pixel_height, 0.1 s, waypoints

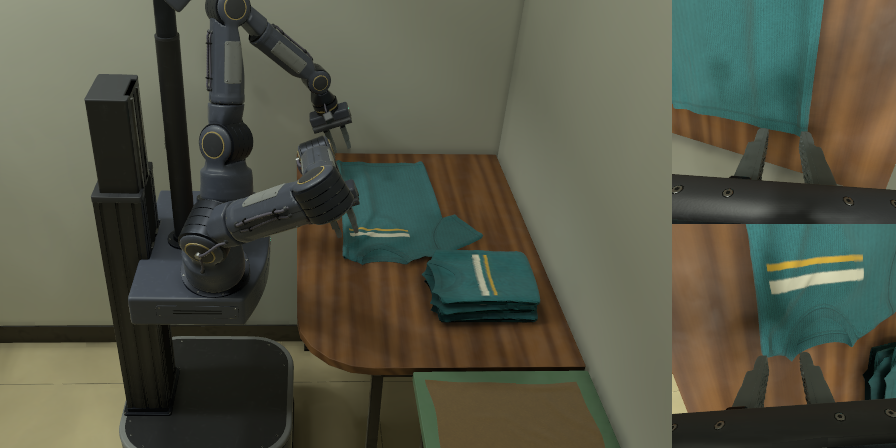R 62 1082 1545, 35 94 1, 94 -35 2, 32. L 50 1083 1966, 34 94 5, -94 34 -2, 32. Base. Camera 1163, 2 57 82, 100 -3 0

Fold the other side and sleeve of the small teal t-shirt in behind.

R356222099500500503512 L349139098500500504513 B500500500
